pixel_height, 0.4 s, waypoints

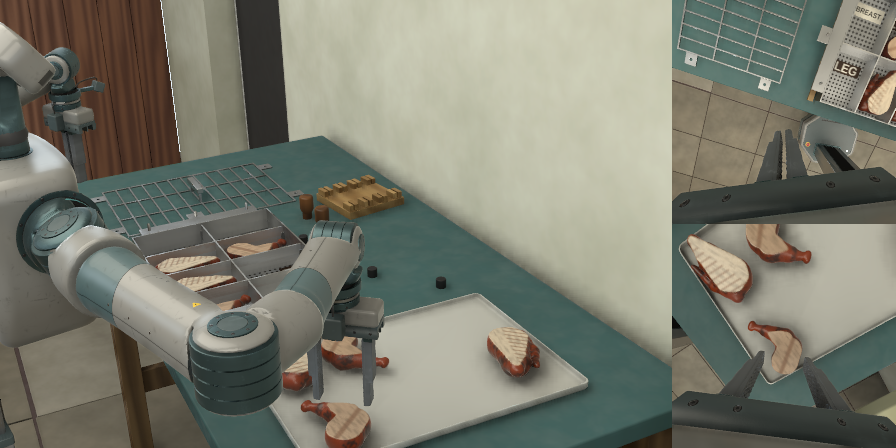R -32 835 1230, -1 100 1, 96 1 -27, 71. L -631 730 1995, 0 100 0, 78 0 -63, 7. Base. Camera 929, -2 40 91, 100 5 0

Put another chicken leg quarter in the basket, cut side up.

R345400082499502499500 L078175198500500500502 B500500500
